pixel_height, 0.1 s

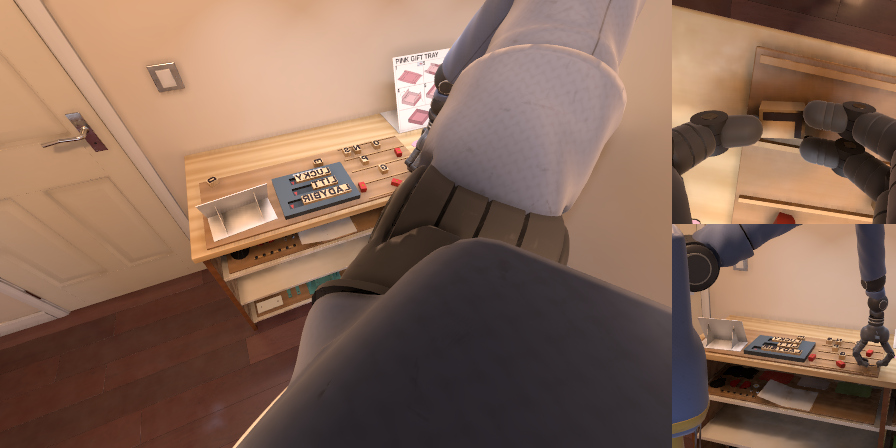R 329 682 809, 0 100 1, -87 0 -50, 29, tips 0 -28 158, 15 24 160, -15 24 160. Base. Head -59 51. Camera 710, 0 78 63, 100 0 0

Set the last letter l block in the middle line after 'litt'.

R422168033500500500485t500503499i500497499m500498499 B500500500 E501500
